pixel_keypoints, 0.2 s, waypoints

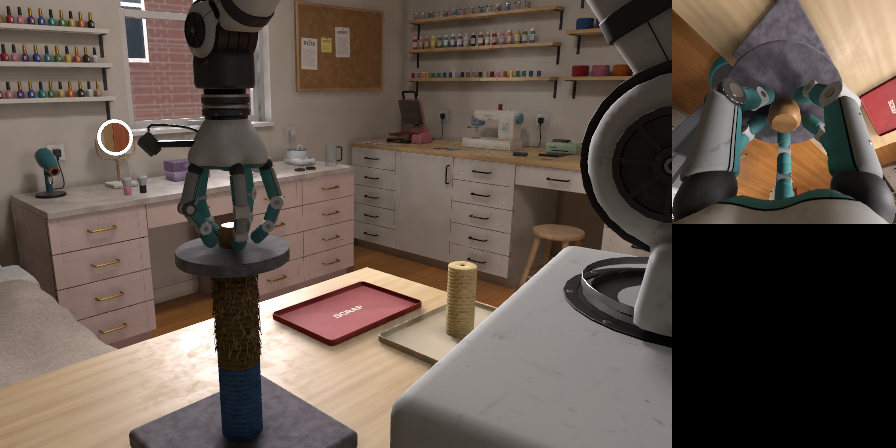R -136 11 740, 1 97 25, 76 -16 63, 46, tips 0 -31 146, 30 -9 147, 19 25 146, -18 25 147, -30 -10 147. Camera 519, -1 -97 -25

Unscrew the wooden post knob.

R391375499369514517423509483i499500500m500500499r500500500l501500500
